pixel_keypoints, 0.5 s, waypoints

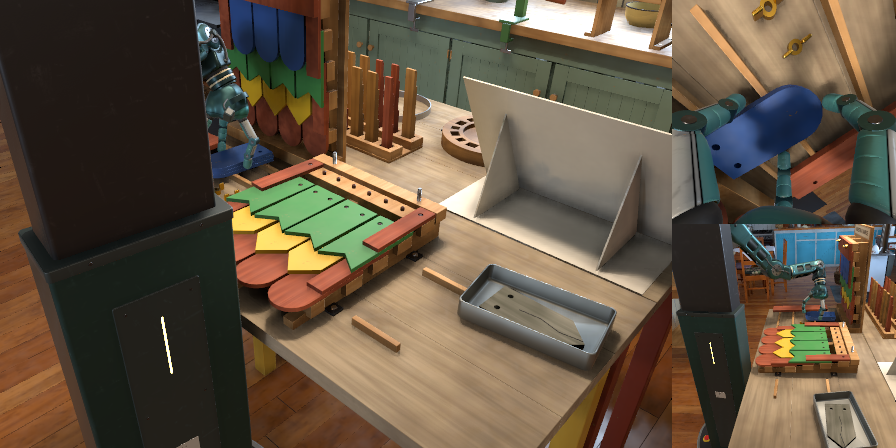R -250 -150 1352, -14 90 42, -94 -25 22, 100, tips 0 -58 152, 50 29 153, -50 29 153. Base. Camera 633, 1 -85 -53

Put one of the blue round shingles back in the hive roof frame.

R391318499406405501368390498t500509500i500500500m513493500 B500500500
